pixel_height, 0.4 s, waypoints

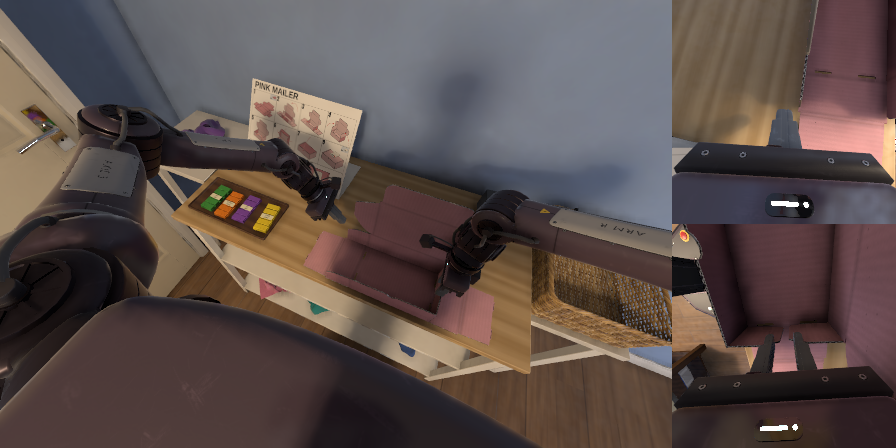R 273 625 238, -3 100 -5, 41 6 91, 25. L 17 636 457, 57 81 -11, -34 12 -93, 0. Base. Camera 702, 0 82 57, 100 0 0

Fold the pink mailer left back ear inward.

R440287064501500500504 L349231056503497499500 B500500500
